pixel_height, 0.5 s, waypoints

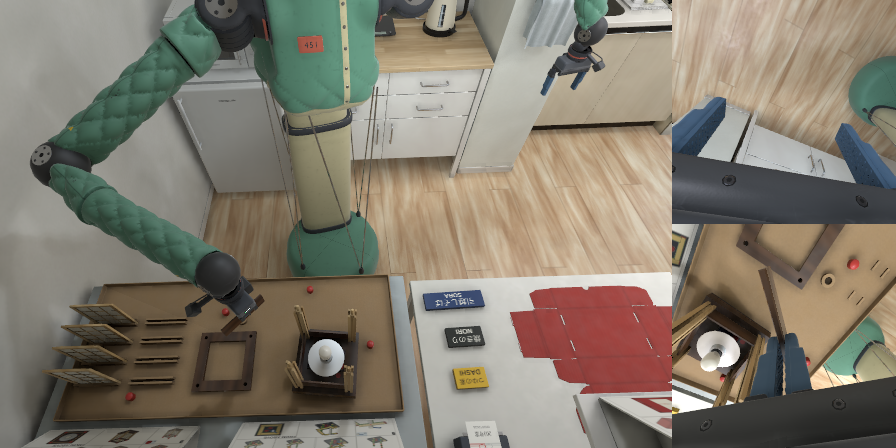R -260 865 346, 0 100 2, -73 -2 69, 5. L 779 830 1158, 0 100 0, -97 0 -24, 110. Base. Camera 1146, -3 82 57, 100 3 0

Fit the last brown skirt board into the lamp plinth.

R314315347501447498495 L558087316500500500500 B500500500
